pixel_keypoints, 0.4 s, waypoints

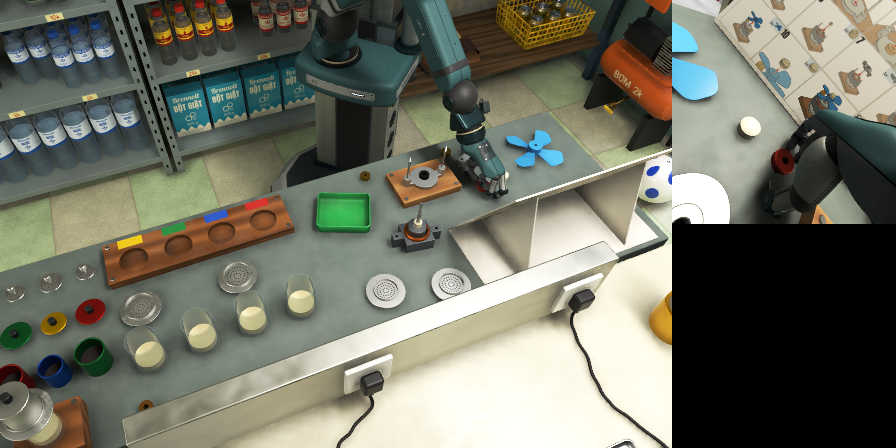R 349 -83 1321, 0 62 79, 57 65 -51, 25, tips 16 19 106, 16 75 107, 7 44 74. Base. Camera 1784, 0 -62 -79

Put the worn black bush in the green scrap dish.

R652361471635411472646425474t500502500i500497500m499500500
